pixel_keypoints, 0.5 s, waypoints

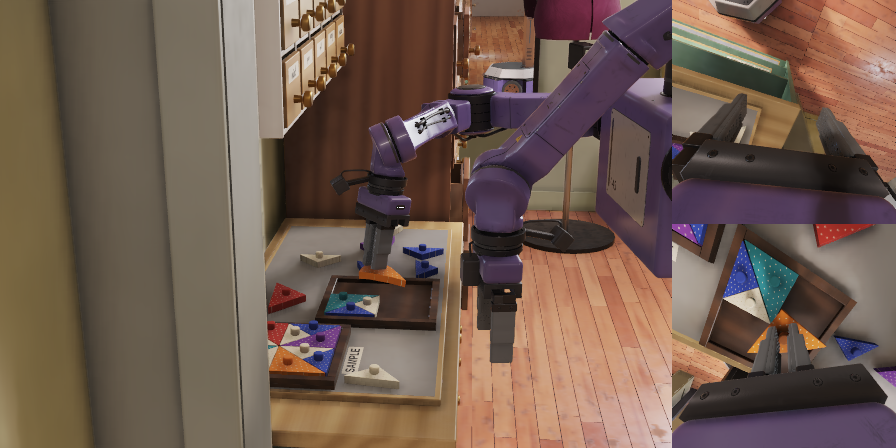R 68 63 1692, -13 97 23, -54 -26 80, 15. L 211 150 1294, 1 95 31, 2 30 -95, 94. Base. Camera 666, -2 -95 -31

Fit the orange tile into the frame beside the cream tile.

R563477453560586454547578450 L659540500664694500649641500 B500500500
